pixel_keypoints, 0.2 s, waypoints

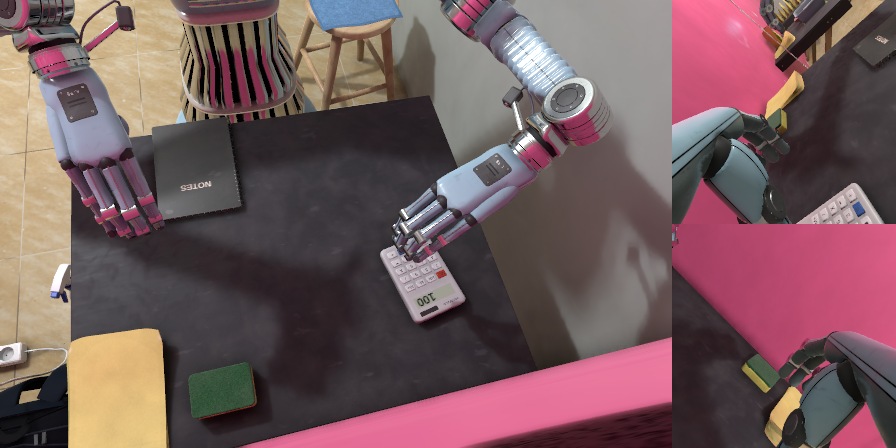R -277 -54 627, -6 43 90, 44 82 -36, 108, tips 16 23 126, 25 155 127, 7 155 127, -11 156 122, -28 156 103. L 158 0 705, -2 52 86, 89 -38 25, 108, tips 16 -24 126, 25 -155 127, 7 -155 127, -12 -156 122, -28 -156 103. Camera 774, 7 -42 -91

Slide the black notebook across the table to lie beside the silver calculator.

R274353551289384537327479547 L618429500632475500564522500t500502500i500500500m500500500r500500500l499500501
